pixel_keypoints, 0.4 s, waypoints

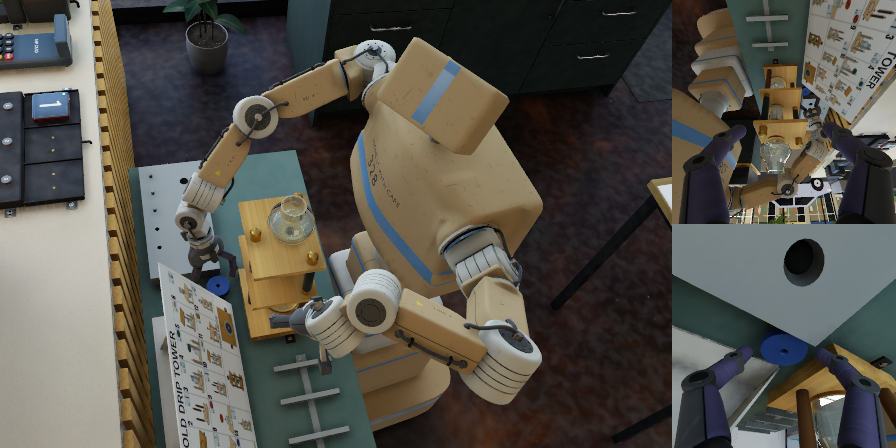R -296 148 1597, 12 73 67, 71 -53 46, 73, tips 0 -45 146, 0 44 147. L -55 159 1139, -24 5 97, -96 14 -25, 90, tips 0 54 146, 0 -53 147. Base. Camera 1436, 13 -54 -83

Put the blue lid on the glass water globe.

R369539505368604505395575503t500500500i500500500 L483641500437640499499622501t500500500i500499500 B500500500
